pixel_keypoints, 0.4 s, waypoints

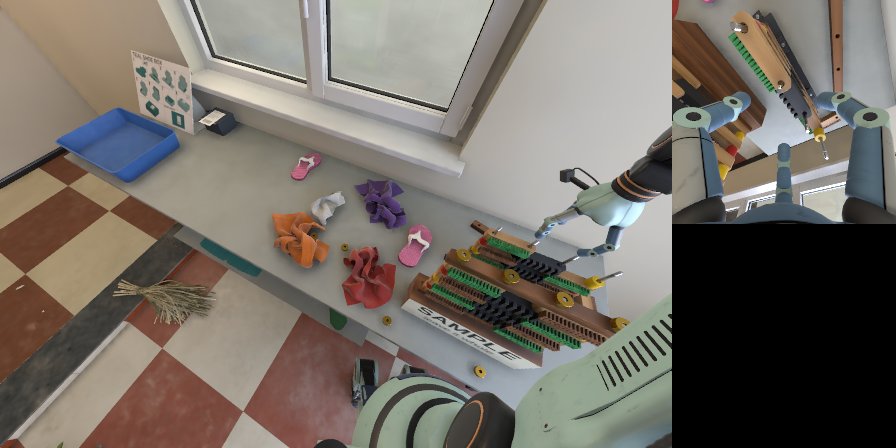R 539 25 553, -3 58 82, 100 4 1, 84, tips 0 -50 147, 43 25 147, -43 25 146. Base. Camera 774, 0 -55 -84

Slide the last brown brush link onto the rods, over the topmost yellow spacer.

R831484473742517503797546453t500500500i500500500m499500500 B500500500
